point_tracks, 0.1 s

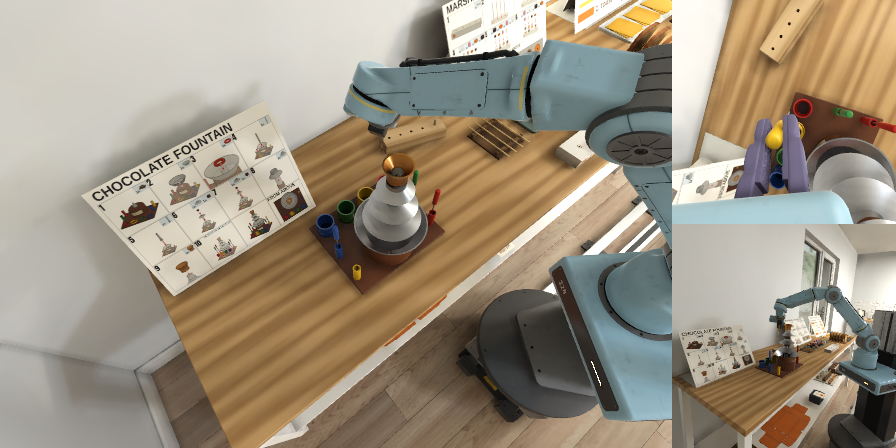R 109 -216 706, 24 -7 97, 91 36 -20, 11. Camera 1555, -7 -50 -87
0: (380.8, 104.5, 0.590)
1: (380.2, 117.9, 0.709)
2: (393.9, 122.4, 0.703)

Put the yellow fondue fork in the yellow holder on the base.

0: (366.3, 119.9, 0.561)
1: (371.4, 133.1, 0.680)
2: (380.7, 136.1, 0.675)
